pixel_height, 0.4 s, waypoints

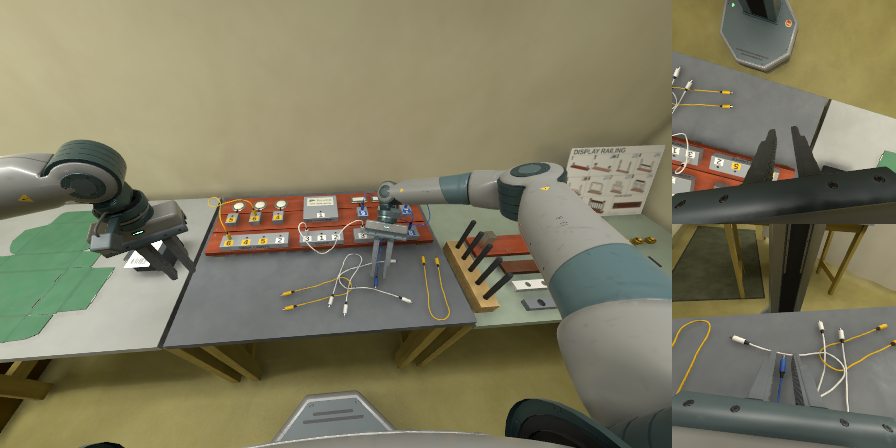R 137 632 378, -15 71 -69, -98 0 21, 26. L -348 439 272, 0 100 0, -87 0 -49, 26. Base. Camera 681, 0 73 69, 100 0 0

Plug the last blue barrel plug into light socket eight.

R376278017 L181269242 B500500500
